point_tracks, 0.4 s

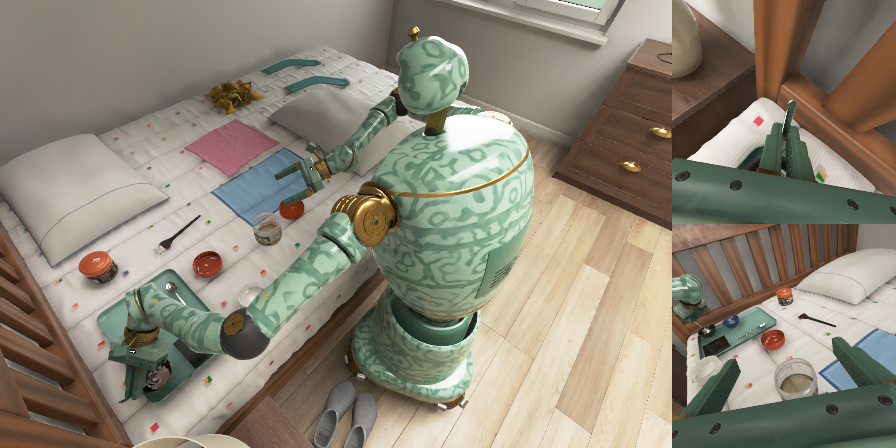R -164 -110 1022, -90 43 3, -32 -72 61, 110. L -460 382 750, -17 98 6, -98 -18 12, 7. Base. Camera 923, 2 -65 -76
0: (316.9, 170.9, 1.018)
1: (286.8, 201.9, 0.982)
2: (277.3, 174.3, 1.061)
10: (139.8, 340.0, 0.743)
11: (127.4, 389.4, 0.752)
12: (138.0, 392.2, 0.749)
base: (0.000, 0.000, 0.000)

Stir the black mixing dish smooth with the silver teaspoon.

0: (316.9, 170.9, 1.018)
1: (286.8, 201.9, 0.982)
2: (277.3, 174.2, 1.061)
10: (134.9, 341.7, 0.739)
11: (130.4, 391.0, 0.754)
12: (138.9, 391.9, 0.753)
